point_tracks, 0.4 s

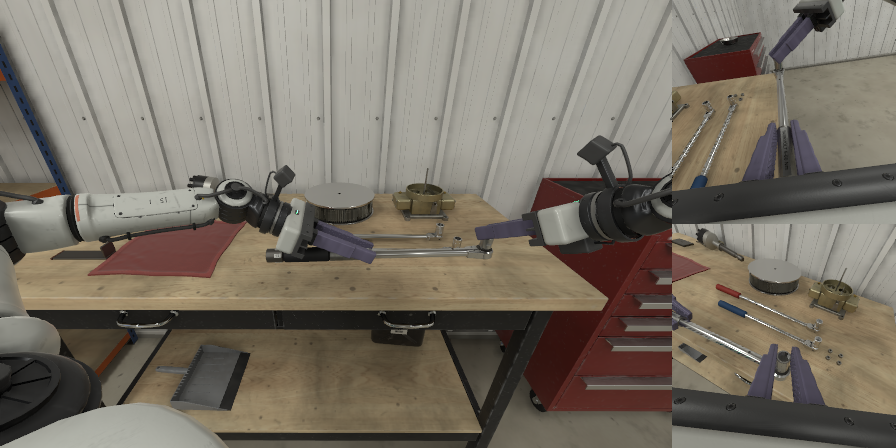R 288 14 515, -31 14 94, 93 -18 33, 20. L 59 53 528, 91 35 21, 3 45 -89, 21. Camera 420, 0 -89 -45
0: (556.2, 221.2, 0.403)
1: (480.0, 232.5, 0.509)
2: (495.9, 228.5, 0.522)
10: (307.6, 228.6, 0.503)
11: (367.1, 256.5, 0.509)
12: (364.3, 244.8, 0.546)

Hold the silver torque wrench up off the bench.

0: (555.8, 223.1, 0.404)
1: (474.6, 235.3, 0.506)
2: (500.6, 228.6, 0.527)
10: (307.1, 227.9, 0.501)
11: (366.2, 252.4, 0.517)
12: (364.9, 246.7, 0.535)
